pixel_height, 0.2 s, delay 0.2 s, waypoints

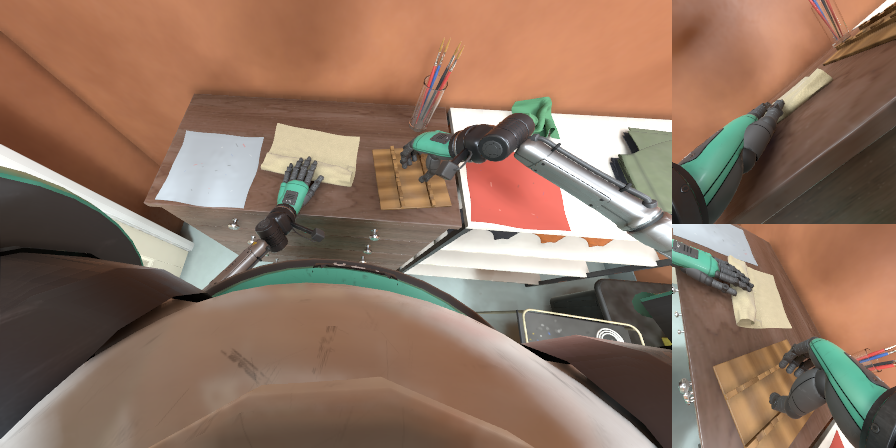R 198 478 344, 0 100 1, -60 -1 80, 40, tips 15 19 124, 21 75 125, 4 74 125, -13 75 122, -27 77 109. L -92 607 347, 11 89 45, -20 47 -86, 30, tips 56 -104 74, 26 -144 96, 4 -153 102, -18 -145 97, -40 -123 85. Base. Head 9 66. Camera 719, 0 92 38, 100 0 0

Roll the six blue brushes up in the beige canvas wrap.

R414169242500500500499t500500500i500500500m500500500r500500500l500500500 L306195111500500500499t500500500i501502502m500500500r500500500l500500500 E499500
